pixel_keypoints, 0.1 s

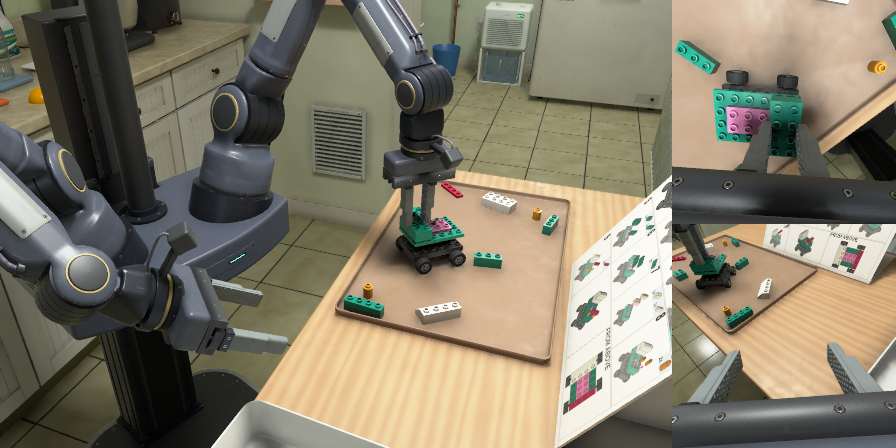R -90 119 741, 80 25 55, 40 46 -79, 87. L 138 -13 1029, 2 86 51, -94 18 -28, 24. Base. Camera 609, -1 -86 -51

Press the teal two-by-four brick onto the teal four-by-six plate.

R335616500414606500441682500 L582401507573498510583494503 B500500500
